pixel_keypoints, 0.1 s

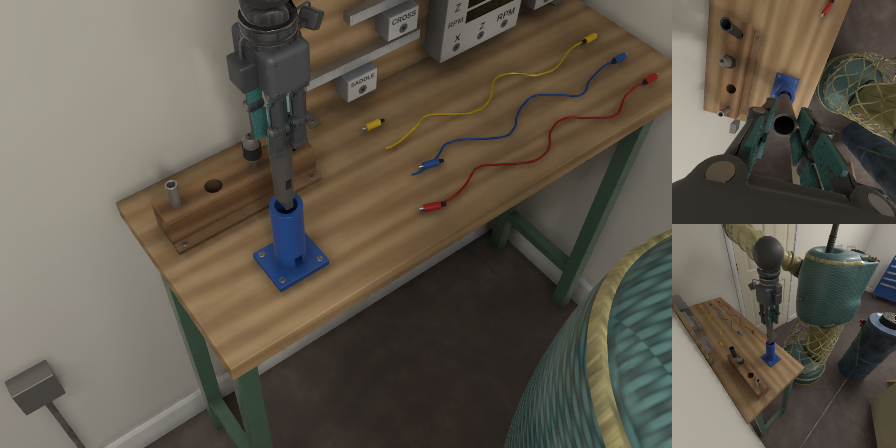R -71 -117 901, 0 61 79, 59 64 -50, 29. Camera 920, 0 -62 -79

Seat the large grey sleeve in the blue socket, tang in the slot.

R436259513438364504447377520
